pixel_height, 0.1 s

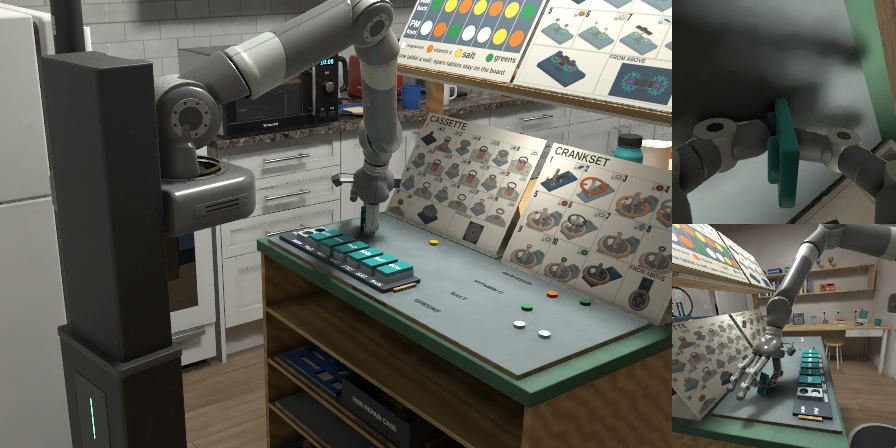R 80 662 1995, -8 90 43, -4 -43 90, 9, tips 0 -21 162, 30 95 177, 0 12 157, -30 95 176. Base. Camera 702, 0 32 95, 100 0 0

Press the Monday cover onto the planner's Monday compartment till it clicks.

R367221038500500500503t500498499i500500500m500502500 B500500500
